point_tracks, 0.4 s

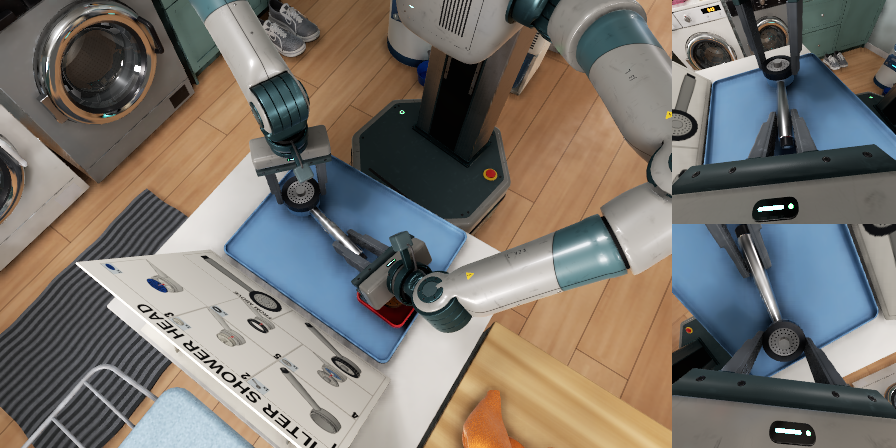R -69 -63 875, 5 42 90, -98 22 -5, 75. L 21 35 847, -51 -30 81, 75 -61 25, 26. Base. Camera 806, -4 -43 -90
0: (291.6, 156.7, 0.767)
1: (323.2, 185.7, 0.878)
2: (276.2, 195.9, 0.873)
10: (383.8, 265.0, 0.750)
11: (354.8, 234.0, 0.852)
12: (336.8, 249.0, 0.841)
base: (0.000, 0.000, 0.000)

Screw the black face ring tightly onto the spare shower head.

0: (291.0, 156.8, 0.767)
1: (313.5, 204.7, 0.860)
2: (285.9, 177.6, 0.890)
10: (383.6, 264.7, 0.750)
11: (349.6, 237.9, 0.849)
12: (341.7, 244.5, 0.844)
